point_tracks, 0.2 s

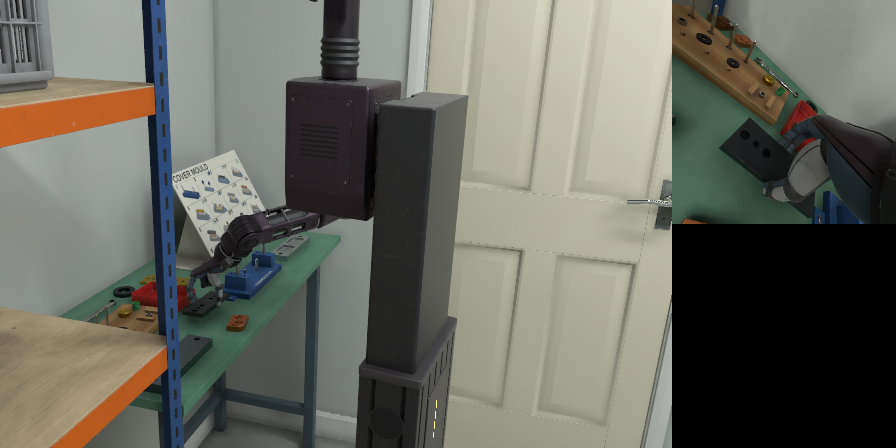R -305 179 1486, -4 96 29, -95 -12 27, 45, tips 12 9 104, 20 66 105, 5 66 105, -8 34 48, -18 33 43. Base. Camera 663, 4 -95 -30
0: (203.0, 251.4, 1.451)
1: (216.8, 302.1, 1.477)
2: (191.8, 297.8, 1.495)
3: (0.012, 0.009, 0.104)
4: (0.020, 0.066, 0.105)
5: (0.005, 0.066, 0.105)
6: (-0.008, 0.034, 0.048)
7: (-0.018, 0.033, 0.043)
base: (0.000, 0.000, 0.000)

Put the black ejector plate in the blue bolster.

0: (209.4, 229.0, 1.466)
1: (220.1, 279.1, 1.494)
2: (200.9, 276.0, 1.508)
3: (0.013, 0.030, 0.101)
4: (0.019, 0.054, 0.103)
5: (0.005, 0.056, 0.103)
7: (-0.018, 0.034, 0.043)
